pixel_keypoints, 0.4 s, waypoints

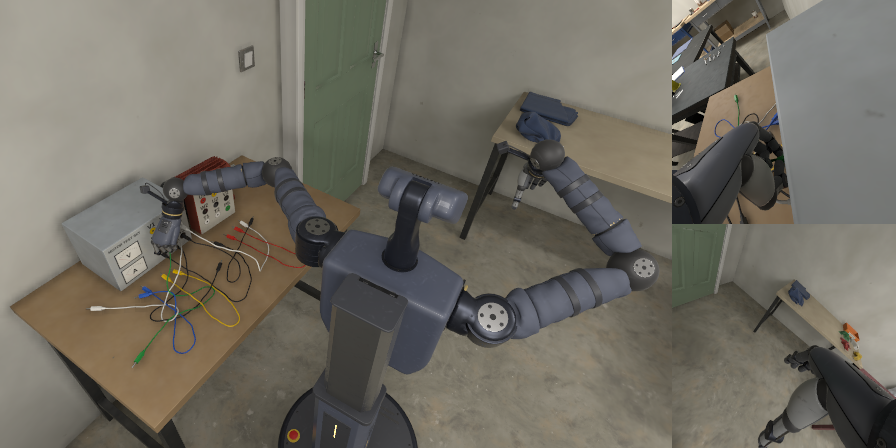R 524 -85 1190, -7 73 68, 49 -57 66, 96, tips 15 -12 123, 21 106 124, 4 106 125, -13 107 122, -28 104 102. L -554 79 1367, -11 55 83, 31 -77 56, 0, tips 14 -45 103, 18 -55 111, 6 -45 63, -10 -43 56, -22 -42 51. Base. Camera 1107, 7 -73 -68

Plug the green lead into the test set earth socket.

R696401499676469499684438499t500500500 L319502499329528498326535498t508480485i508528473m500500500r500500500l501500500
